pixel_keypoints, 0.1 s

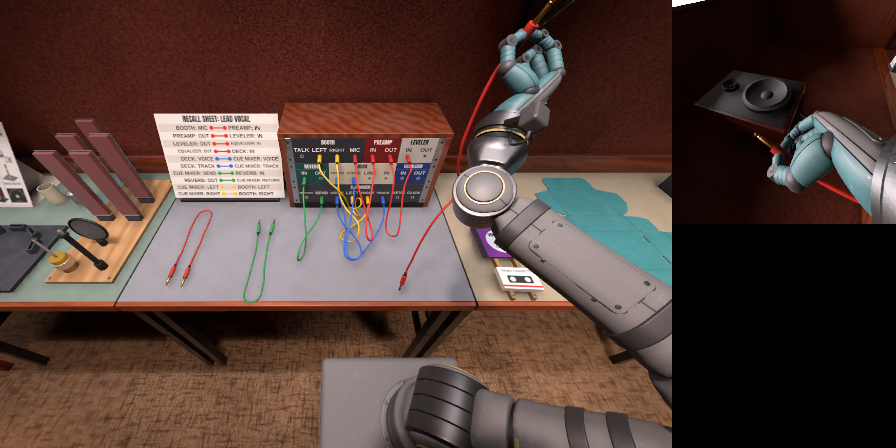R 232 -240 327, -25 -97 -1, 95 -25 21, 2, tips 16 28 91, 15 48 92, 5 37 52. Base. Head 0 49. Camera 710, 0 -66 -75

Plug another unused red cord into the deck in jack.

R658358495629218496641217493t501505498i501495497m500500500 B500500500
